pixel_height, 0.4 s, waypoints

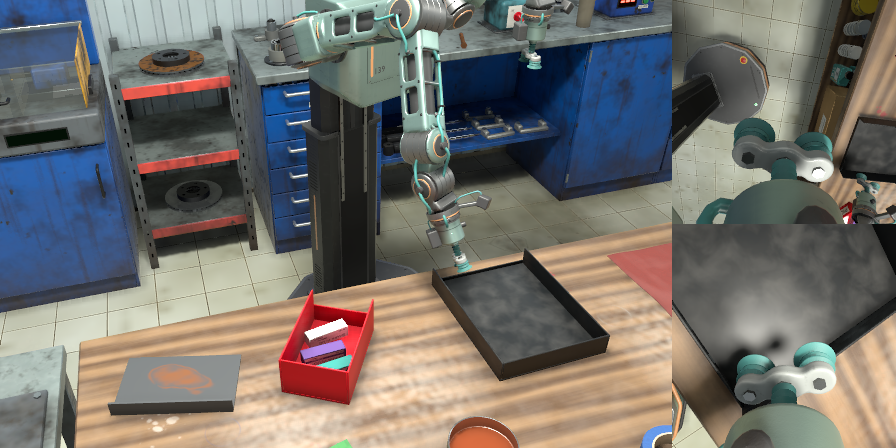R 243 848 1111, 33 88 -33, 0 -35 -94, 40. L 444 562 1518, -1 100 -1, 19 -1 -98, 40. Camera 934, -1 55 83, 100 3 0

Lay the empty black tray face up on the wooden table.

R454230160474501481500 L529063372500500500500
